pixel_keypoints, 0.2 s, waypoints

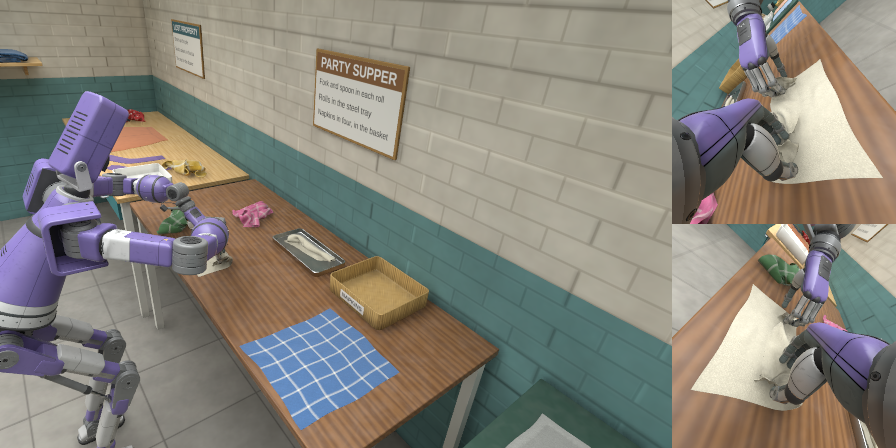R -465 128 1624, 8 84 54, -41 -46 79, 40, tips 15 19 125, 21 75 125, 4 74 125, -12 75 121. L -569 67 1743, 4 84 54, -82 -28 49, 41, tips 15 -19 124, 21 -74 125, 4 -75 126, -13 -75 122. Base. Camera 937, 7 -88 -46

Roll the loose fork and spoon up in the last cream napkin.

R375510499383555496381541501t500499500i500500500m500500500r500500500 L359486500362520499369525502t500500500i499500500m500500500r500500500 B500500500
